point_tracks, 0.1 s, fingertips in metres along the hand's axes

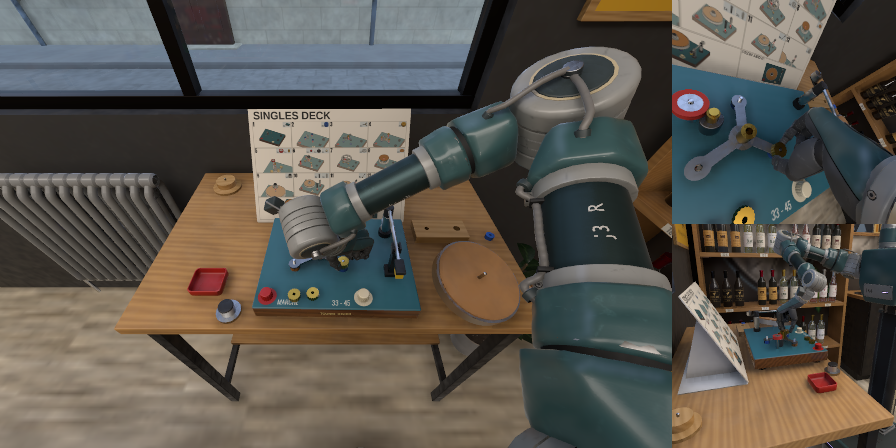R 17 78 576, 1 71 71, 63 -55 54, 10, tips 16 29 124, 15 64 125, 7 44 65, -10 41 58, -21 41 53. Base. Camera 1347, 0 -70 -71
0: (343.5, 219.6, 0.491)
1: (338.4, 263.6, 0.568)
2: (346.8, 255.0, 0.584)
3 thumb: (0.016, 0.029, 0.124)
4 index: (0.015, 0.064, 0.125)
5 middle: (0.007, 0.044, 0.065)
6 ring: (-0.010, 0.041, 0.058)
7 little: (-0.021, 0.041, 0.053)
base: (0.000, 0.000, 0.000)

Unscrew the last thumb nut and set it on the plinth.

0: (343.1, 219.5, 0.490)
1: (341.4, 262.8, 0.568)
2: (343.2, 255.5, 0.582)
3 thumb: (0.016, 0.047, 0.118)
4 index: (0.019, 0.044, 0.118)
5 middle: (0.007, 0.044, 0.063)
6 ring: (-0.010, 0.041, 0.057)
7 little: (-0.021, 0.041, 0.052)
